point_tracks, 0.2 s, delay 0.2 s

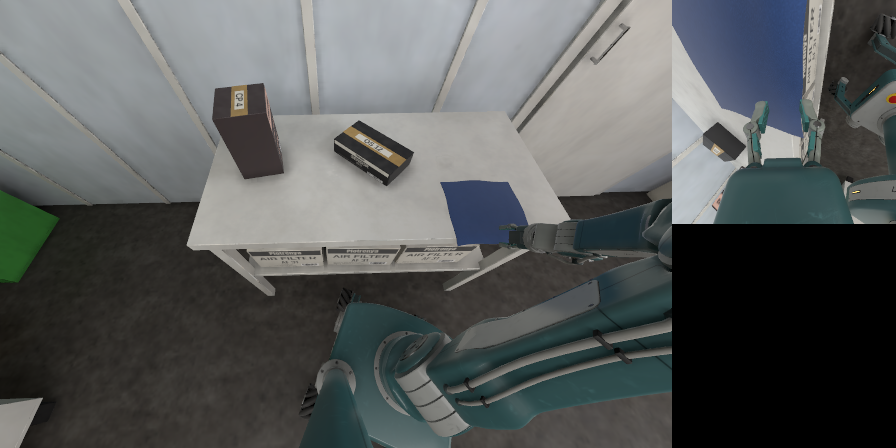R 474 34 639, -1 2 100, -2 100 -2, 35. Base. Camera 625, 0 -48 -88
0: (542.3, 237.1, 0.519)
1: (503.1, 225.5, 0.639)
2: (503.0, 245.0, 0.638)
base: (0.000, 0.000, 0.000)

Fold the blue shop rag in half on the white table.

0: (544.1, 259.5, 0.514)
1: (508.1, 230.7, 0.621)
2: (503.3, 251.9, 0.638)
